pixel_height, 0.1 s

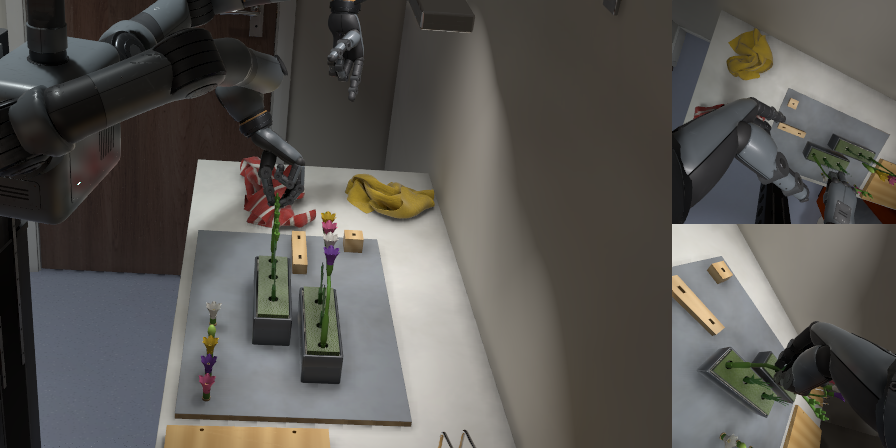R -29 869 1662, -6 91 -42, 99 9 6, 2, tips 17 38 123, 24 56 124, 6 55 124, -14 43 56. L 76 705 1916, -26 52 -81, -34 -84 -43, 70, tips 17 12 122, 29 -105 124, 6 -44 75, -13 -41 66. Base. Camera 1092, 5 48 88, 100 -9 0

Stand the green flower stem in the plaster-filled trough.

R276201218500500500498t502513495i499493497m500493497r500500500 L339076388500500500501t500500500i500500500m500500499r500500500 B500500500
